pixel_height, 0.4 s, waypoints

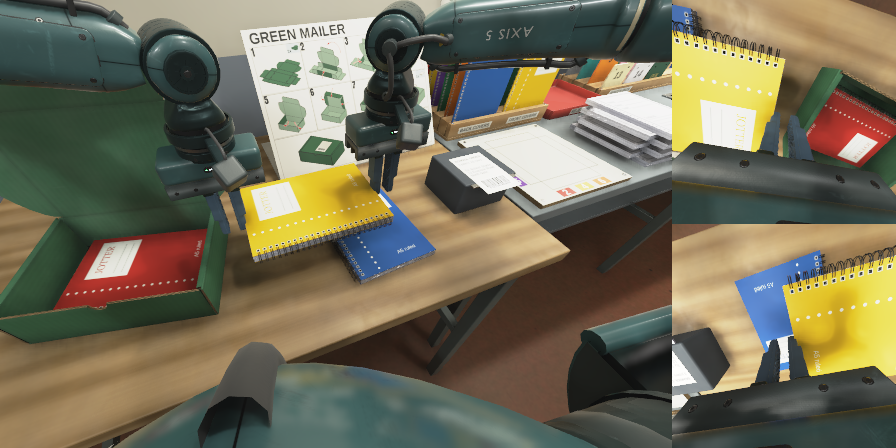R 75 292 372, 3 100 0, -93 3 -36, 12. L -150 293 286, -1 100 -2, -93 -2 -37, 13. Base. Head -14 46. Camera 397, 0 72 69, 100 0 0

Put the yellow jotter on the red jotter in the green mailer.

R327201108499500503509 L161232109501501498509 B500499500 E501499
